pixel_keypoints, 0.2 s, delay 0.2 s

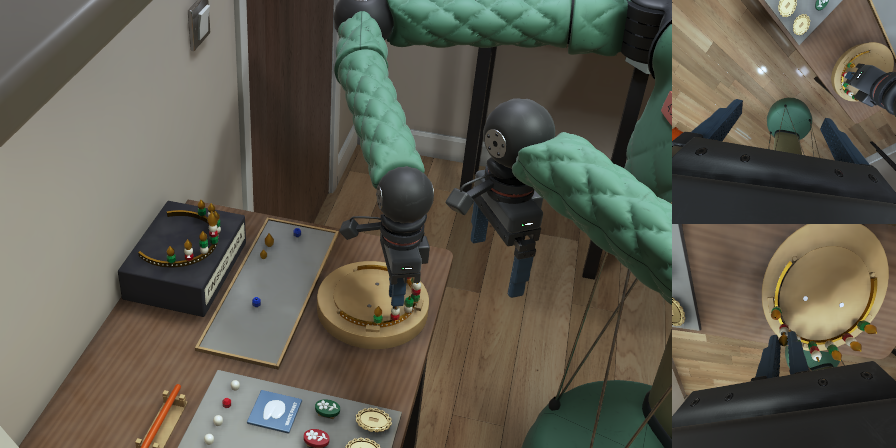R 102 119 1557, -2 79 61, -13 -61 78, 13. L 224 51 1288, -3 79 62, -31 -59 74, 110. Base. Camera 1948, 3 -79 -62

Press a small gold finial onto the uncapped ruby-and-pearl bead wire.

R563534507560621510557609504 L671449500 B500500500
